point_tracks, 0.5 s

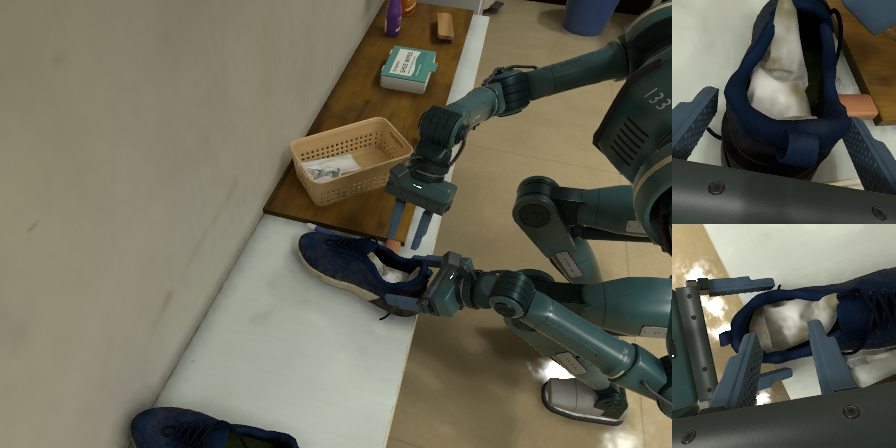R 124 24 921, -24 88 41, -84 -40 36, 37. L 135 107 976, -74 -4 67, 54 -62 57, 100. Camera 842, 0 -68 -73
0: (424.0, 175.6, 0.873)
1: (417.6, 242.8, 0.911)
2: (389.4, 229.9, 0.932)
10: (461.7, 286.4, 0.896)
11: (419.0, 258.2, 1.010)
12: (390.0, 300.5, 0.942)

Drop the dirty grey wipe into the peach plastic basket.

10: (461.2, 286.0, 0.897)
11: (415.3, 262.6, 1.002)
12: (393.3, 294.6, 0.951)
